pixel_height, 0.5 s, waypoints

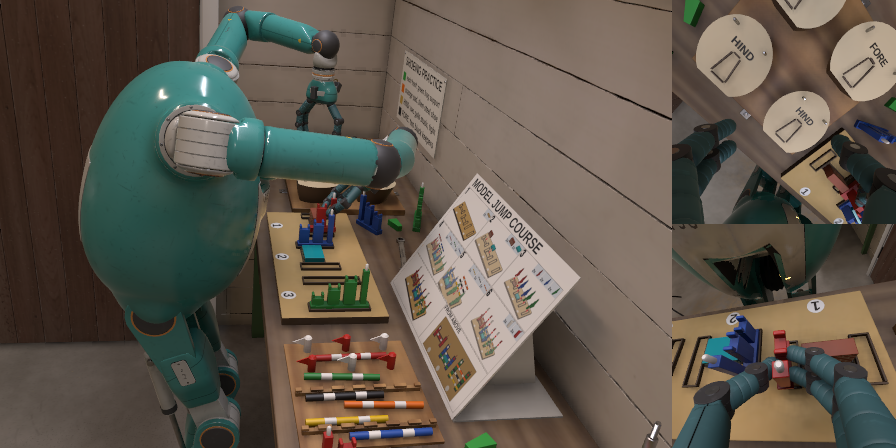R 40 600 1355, -67 71 -23, -16 16 97, 5, tips 0 -12 145, 12 10 146, -12 10 147. L -1 496 1624, 1 100 0, 81 -1 -59, 94, tips 0 56 146, 12 -55 147, -12 -55 147. Base. Camera 685, 4 42 90, 100 -9 0

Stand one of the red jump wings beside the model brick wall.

R328209087517505500495t500513494i500488495m500488495 L318133189500500500501t500500500i500500500m500500500 B500500500
